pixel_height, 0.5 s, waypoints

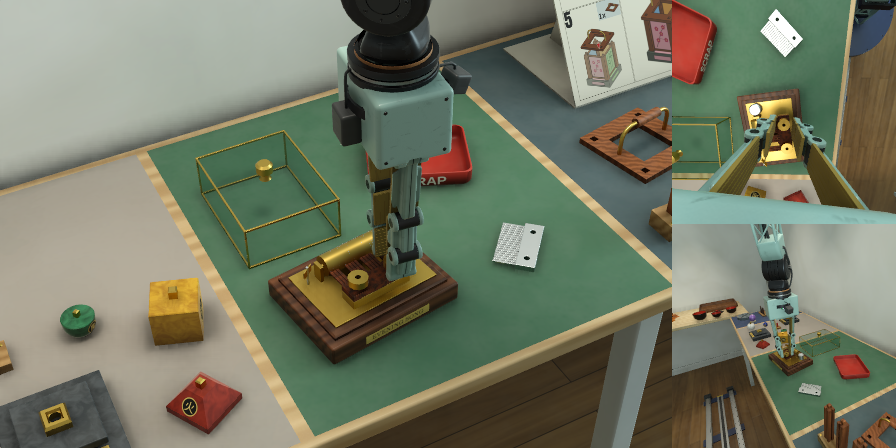R 36 775 849, 0 100 0, 33 0 -94, 32. Camera 862, -2 66 75, 100 4 0

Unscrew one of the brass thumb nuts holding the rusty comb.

R393250082500500500468
